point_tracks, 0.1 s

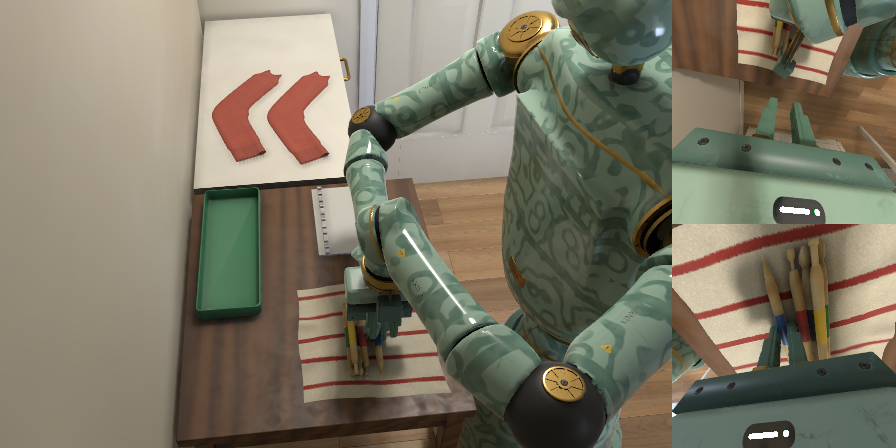R 74 198 1194, 2 70 72, -100 6 -3, 11. L 69 154 972, 1 69 72, 100 -6 5, 20. Base. Camera 1006, -1 -70 -71
0: (377.6, 290.7, 1.108)
1: (384.4, 331.3, 1.195)
2: (367.2, 332.4, 1.194)
10: (385.9, 276.2, 0.885)
11: (395.3, 326.5, 0.973)
12: (368.5, 328.3, 0.971)
base: (0.000, 0.000, 0.000)

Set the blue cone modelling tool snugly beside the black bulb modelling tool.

0: (377.8, 288.6, 1.104)
1: (383.7, 329.6, 1.191)
2: (368.4, 330.5, 1.190)
10: (385.9, 276.0, 0.885)
11: (395.4, 326.3, 0.973)
12: (368.5, 328.1, 0.971)
